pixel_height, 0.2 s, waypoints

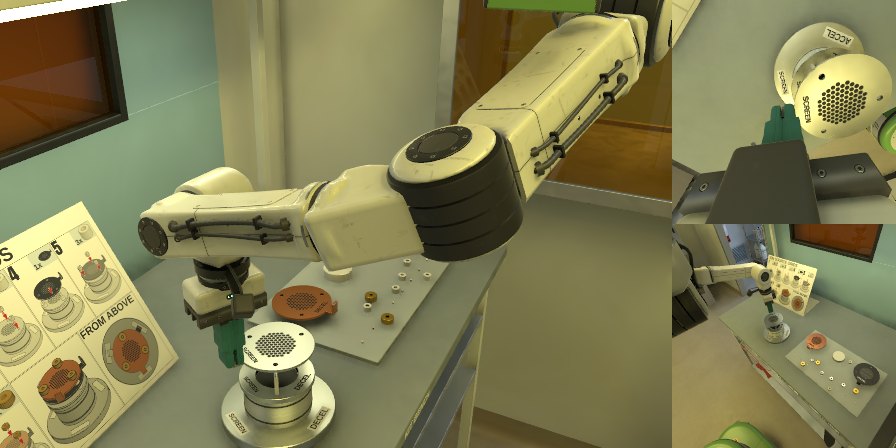R -142 548 695, 0 100 0, 82 0 57, 3. Base. Camera 688, 0 45 89, 100 0 0

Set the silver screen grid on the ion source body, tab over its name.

R231358132500500500497 B500500500
